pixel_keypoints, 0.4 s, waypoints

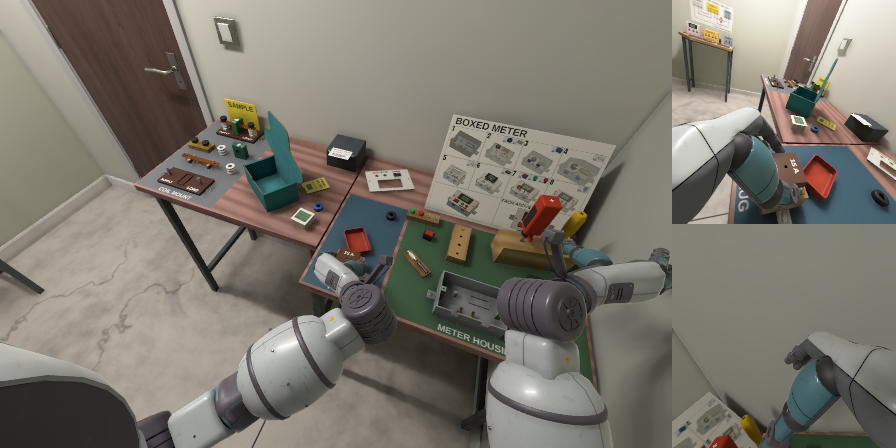R 501 50 558, 48 -31 82, 88 16 -46, 119, tips 21 -14 152, 30 130 154, 6 130 155. L 25 95 798, 29 -9 95, 93 27 -26, 34, tips 22 -20 153, 21 -93 155, 9 -56 78. Camera 726, 0 -66 -75

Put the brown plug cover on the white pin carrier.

R789584500 L495570506515558507502552502t501487499i501512499m500500500
